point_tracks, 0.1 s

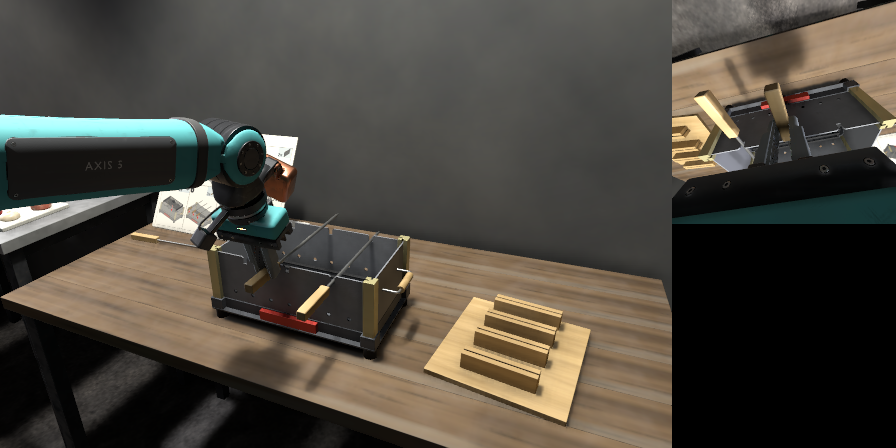R -113 74 786, 15 76 63, -91 -15 40, 15. Base. Camera 546, -2 -92 -39
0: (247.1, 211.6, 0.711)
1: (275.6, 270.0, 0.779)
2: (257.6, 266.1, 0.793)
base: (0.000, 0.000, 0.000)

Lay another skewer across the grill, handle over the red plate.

0: (248.1, 213.3, 0.710)
1: (272.1, 270.4, 0.783)
2: (261.8, 268.0, 0.790)
